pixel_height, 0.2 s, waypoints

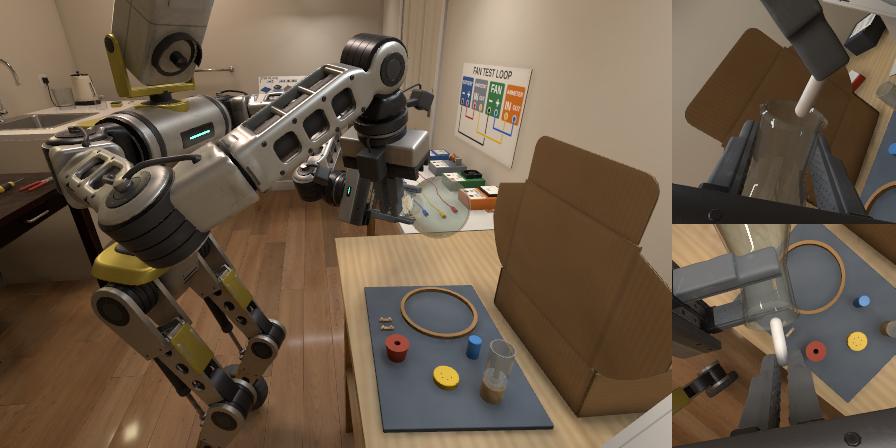R 80 218 497, 18 95 24, 81 0 -58, 8. L 120 241 550, 84 1 -54, -21 93 -31, 42. Camera 489, -1 45 89, 100 2 0

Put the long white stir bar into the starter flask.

R394205264501500499497 L409203249501500499492
